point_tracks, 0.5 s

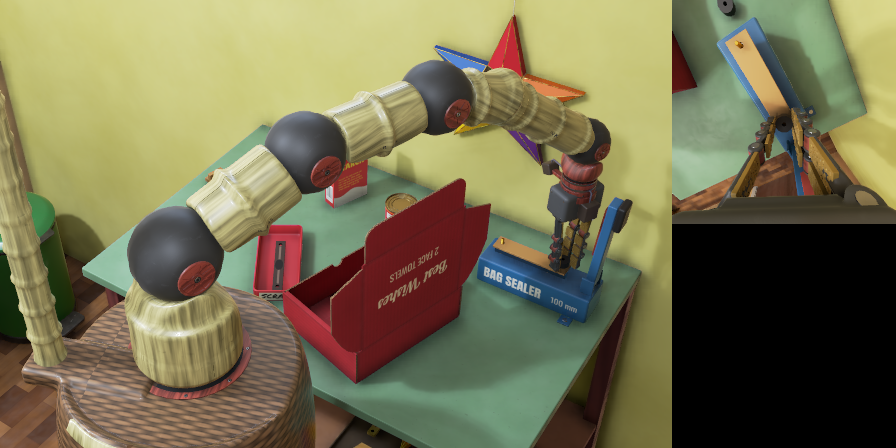R 439 65 1961, 0 76 65, 87 -32 38, 25. Base. Camera 1425, -1 -77 -64
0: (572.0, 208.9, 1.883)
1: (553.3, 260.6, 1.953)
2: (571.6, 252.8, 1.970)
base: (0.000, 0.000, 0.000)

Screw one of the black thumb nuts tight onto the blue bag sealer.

0: (572.6, 208.0, 1.884)
1: (553.2, 253.4, 1.967)
2: (572.5, 259.0, 1.955)
